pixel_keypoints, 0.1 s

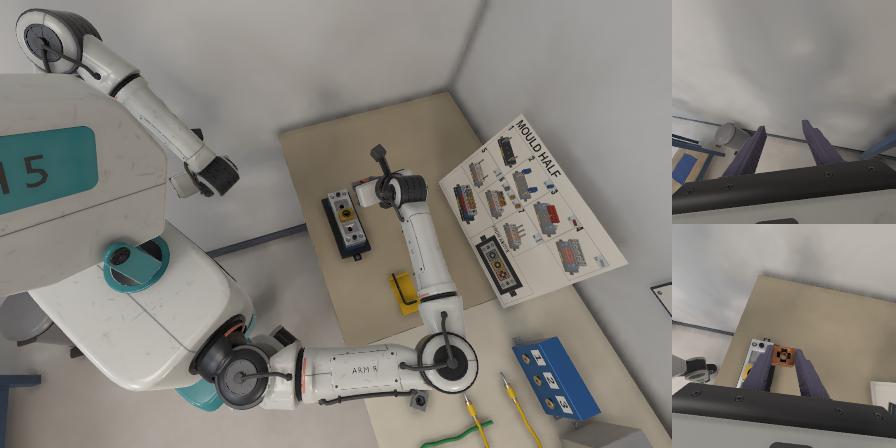R 75 -107 868, -24 -18 95, 93 -34 17, 39. L -376 -124 837, -58 -12 81, 74 -49 46, 67. Base. Camera 1780, 1 -42 -91

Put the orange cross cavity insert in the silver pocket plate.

R543443500519443501535435498 L365427500370416500338438501 B462500464
